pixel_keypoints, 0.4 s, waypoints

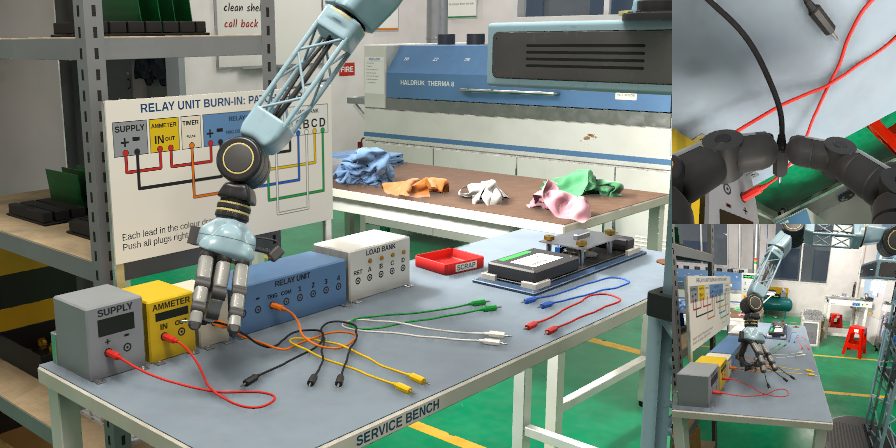R -216 164 1509, -20 97 -13, 24 -8 -97, 4, tips 0 -16 158, 30 108 171, 0 11 160, -30 95 176. Base. Camera 571, -1 -98 -21

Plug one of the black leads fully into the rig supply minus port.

R367546475347646486342646489t500513492i500500500m500482489r500500500 B500500500
